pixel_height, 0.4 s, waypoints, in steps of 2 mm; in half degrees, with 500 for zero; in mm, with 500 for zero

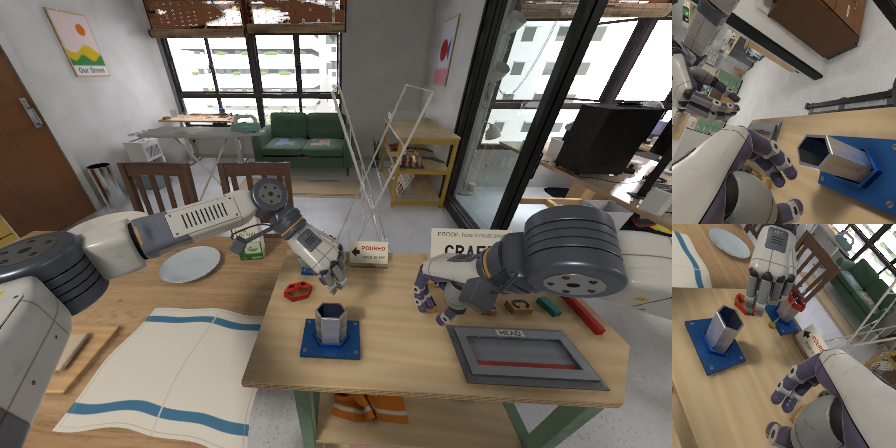R 166 347 278, 0 100 0, -48 0 88, 16, tips 15 31 125, 24 63 126, 7 62 126, -10 40 66, -21 39 59. L -15 398 391, 30 94 15, -70 11 70, 19, tips 15 -30 125, 24 -63 125, 6 -64 125, -10 -40 66, -22 -39 60. Camera 1368, 0 53 85, 100 0 0

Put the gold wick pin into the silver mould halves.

R433310511500500500499t500500500i501500500m500500500r500500500l500500500 L326273489494450472501t500500500i500500500m501499500r500500500l500500500
